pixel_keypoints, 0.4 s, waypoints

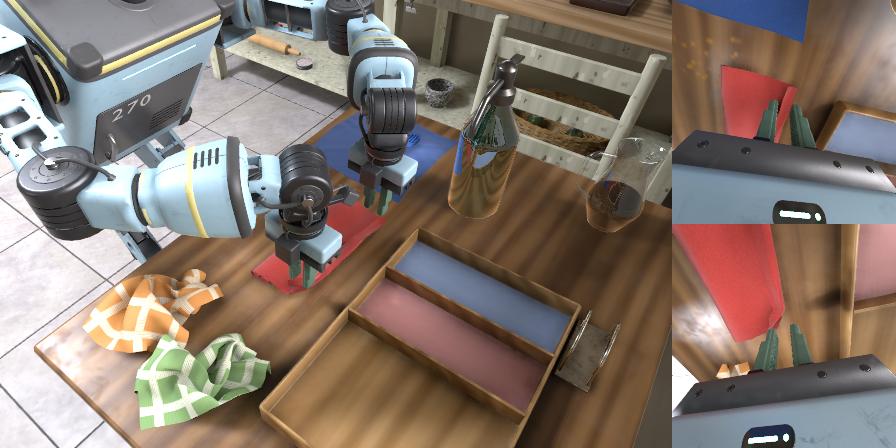R -55 83 807, -6 68 73, 79 48 -38, 19. L 75 -37 927, -5 67 74, 79 48 -38, 19. Base. Camera 1446, 0 -71 -71

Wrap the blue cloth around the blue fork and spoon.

R451460479445536480466554474 L534359482541447478521433483 B500500500
